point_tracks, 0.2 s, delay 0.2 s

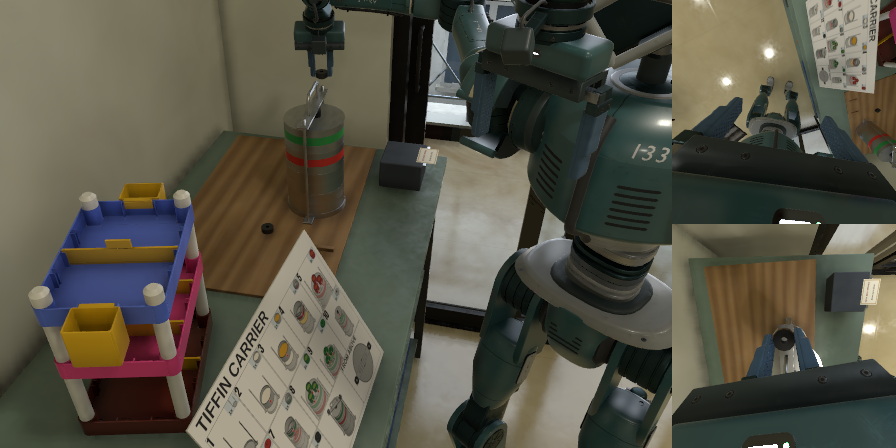R -34 -362 1478, 2 61 79, 100 1 -4, 28. L 202 -85 663, 1 80 60, -67 -44 60, 110. Base. Camera 916, -1 -80 -60
0: (318.2, 25.1, 1.383)
1: (310.3, 69.2, 1.479)
2: (330.7, 69.1, 1.477)
10: (548.4, 30.8, 0.592)
11: (476.8, 121.6, 0.702)
12: (581.9, 166.5, 0.624)
base: (0.000, 0.000, 0.000)

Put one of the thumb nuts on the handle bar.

0: (318.4, 27.4, 1.386)
1: (312.3, 71.3, 1.482)
2: (329.6, 71.2, 1.480)
10: (547.7, 31.2, 0.592)
11: (476.3, 122.0, 0.702)
12: (581.3, 166.9, 0.624)
